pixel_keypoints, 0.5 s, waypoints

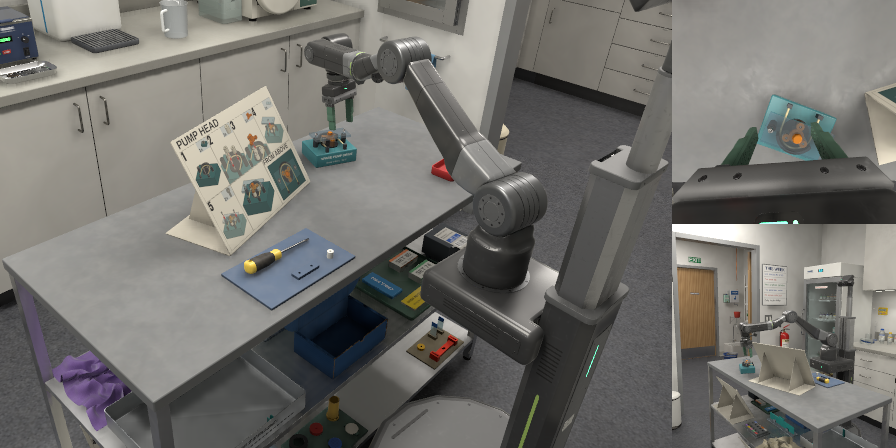R 16 -311 1910, 6 88 46, -61 40 -68, 75. Base. Camera 901, 6 -84 -54

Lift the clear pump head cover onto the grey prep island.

R502286511514348480483345515 B500500500
